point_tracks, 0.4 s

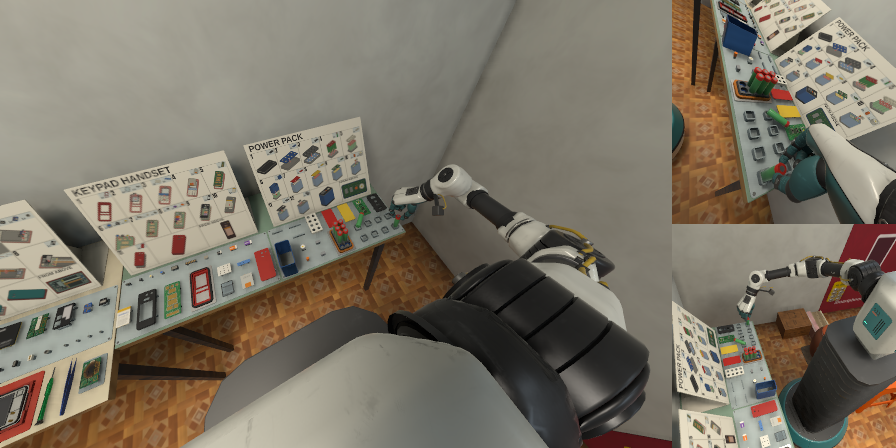R 224 -28 798, 1 58 82, -93 -30 22, 5, tips 15 34 124, 15 63 125, 6 44 72, -10 41 64, -21 39 58. Base. Head -29 54. Camera 1506, 0 -57 -82
0: (406.4, 191.9, 0.700)
1: (401.2, 216.2, 0.795)
2: (394.4, 214.2, 0.800)
3: (0.015, 0.034, 0.124)
4: (0.015, 0.063, 0.125)
5: (0.006, 0.044, 0.072)
6: (-0.010, 0.041, 0.064)
7: (-0.021, 0.039, 0.058)
base: (0.000, 0.000, 0.000)
head: (-0.500, 0.950)

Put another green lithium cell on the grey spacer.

0: (407.6, 187.5, 0.681)
1: (401.5, 212.6, 0.777)
2: (395.7, 211.0, 0.781)
3: (0.016, 0.042, 0.122)
4: (0.016, 0.055, 0.123)
5: (0.006, 0.044, 0.067)
6: (-0.010, 0.041, 0.059)
7: (-0.020, 0.040, 0.055)
head: (-0.498, 0.951)
